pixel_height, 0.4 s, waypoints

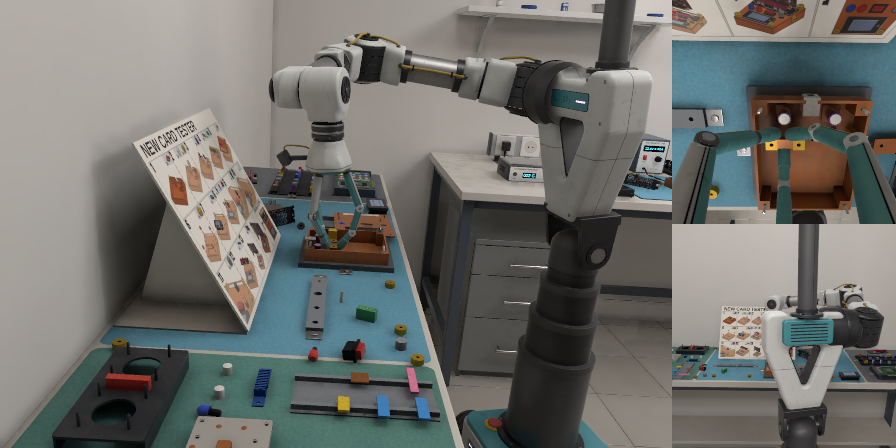R 10 364 1002, 8 100 1, 50 -4 86, 11, tips 0 -11 199, 8 4 197, -14 8 200. Base. Camera 398, 2 31 95, 100 -6 0

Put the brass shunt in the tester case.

R329245029498501499489t500503499i497501499m509493497 B500500500
